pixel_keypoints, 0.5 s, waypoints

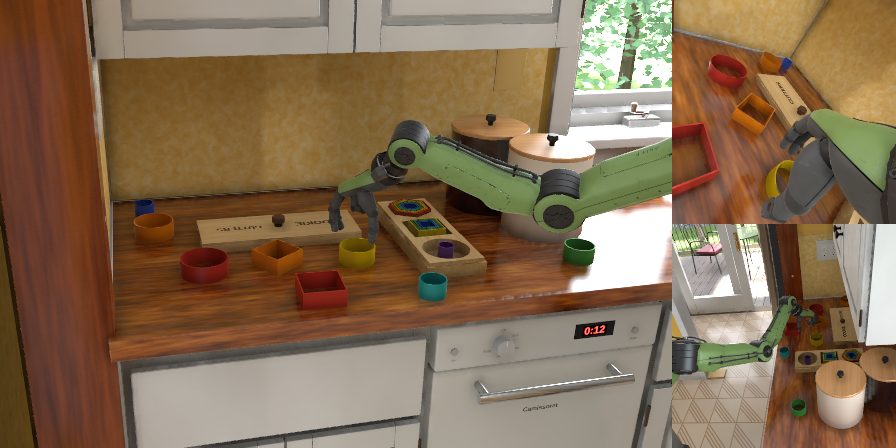R 36 12 1551, -3 92 39, -75 -28 60, 70, tips 15 4 124, 24 89 125, 7 89 126, -10 40 66. Base. Camera 710, 2 -92 -39

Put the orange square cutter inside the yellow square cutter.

R520421500534517501501498499t500500500i500500500m500500500r500500500 B632497477
